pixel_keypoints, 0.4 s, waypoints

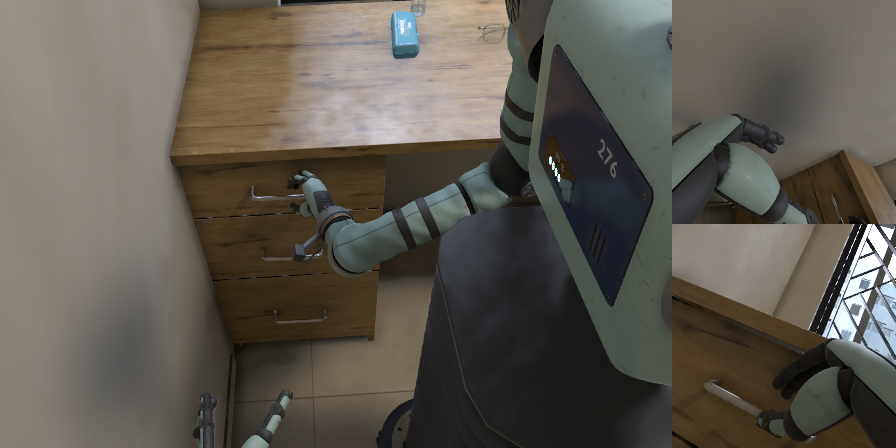R -79 -53 1030, -53 0 85, -6 -100 -4, 24, tips 13 21 105, 18 58 105, 3 57 105. L -102 198 613, 11 -75 65, 93 -15 -33, 81, tips 13 10 103, 18 -89 104, 3 -89 105. Camera 802, -2 -67 -74

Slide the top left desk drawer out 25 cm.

R480457536449475532448446532t500500500i500500499m500500500 L382898500449760500371766500
